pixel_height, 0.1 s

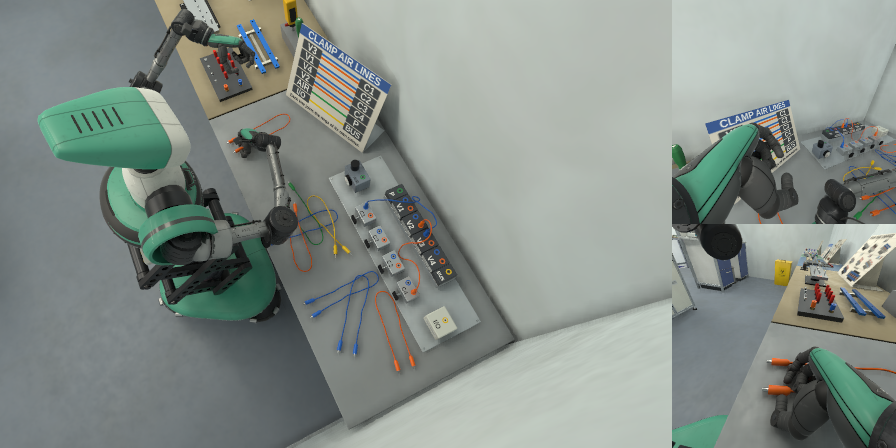R -359 1428 865, -47 87 -15, -30 0 95, 8, tips 18 30 107, 18 63 108, 7 44 74, -10 40 66, -21 39 60. L -289 1101 954, 38 71 -60, -92 21 -34, 13, tips 17 -27 107, 18 -66 108, 6 -43 75, -10 -40 66, -22 -39 60. Base. Camera 1425, 0 93 37, 100 0 0

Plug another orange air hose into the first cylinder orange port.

R240149000500500500496t500502500i501495500m500500500r500500500l500500500 L243070324500500500499t500500500i500500500m499500500r500501499l500500499 B500500500
